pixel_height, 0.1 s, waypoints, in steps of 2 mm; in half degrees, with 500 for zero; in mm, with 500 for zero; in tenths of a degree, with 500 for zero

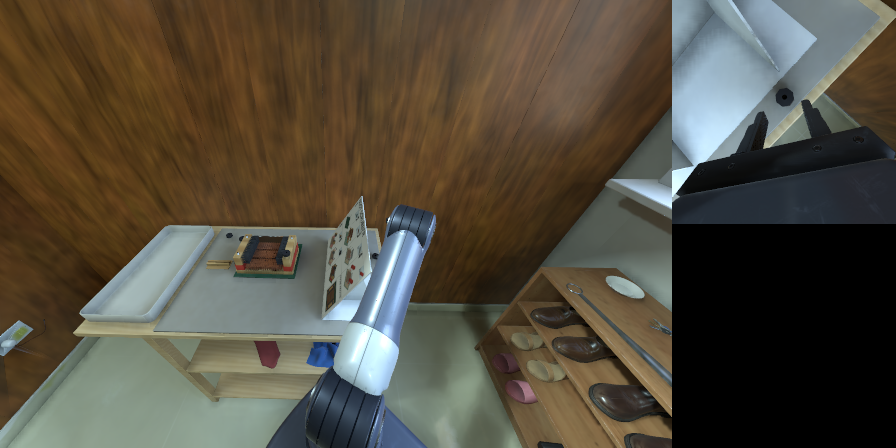R 205 700 705, -42 87 28, 54 0 84, 51. Base. Camera 1566, 0 61 79, 100 0 0

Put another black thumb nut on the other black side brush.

R379252426500491500500 B500500500
